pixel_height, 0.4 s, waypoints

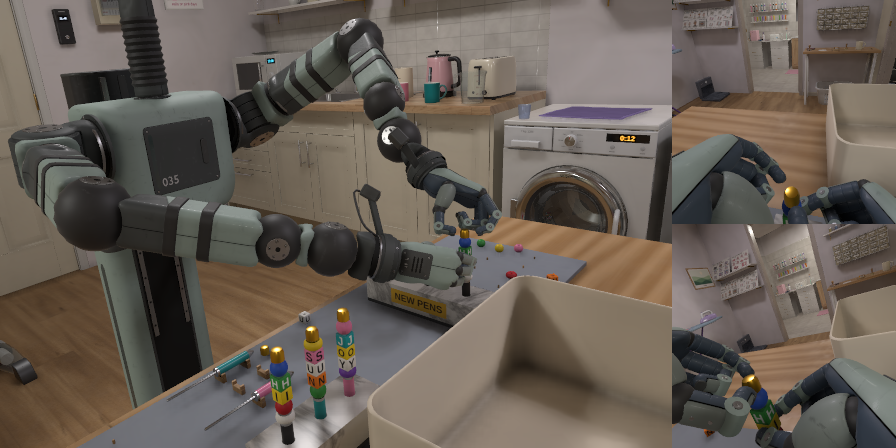R 160 302 682, 65 37 66, 71 0 -70, 4, tips 13 26 104, 14 47 106, 5 38 52, -8 37 46. L 163 266 685, -12 71 -70, -99 -2 15, 15, tips 14 -20 91, 14 -58 92, 5 -37 62, -8 -34 55. Base. Camera 410, -3 32 95, 100 8 0

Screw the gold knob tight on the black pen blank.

R464261108500500500496t503517494i502481491m500500500r500500500 L466238142500473499491t501495499i501505499m500500500r500501500 B500500500
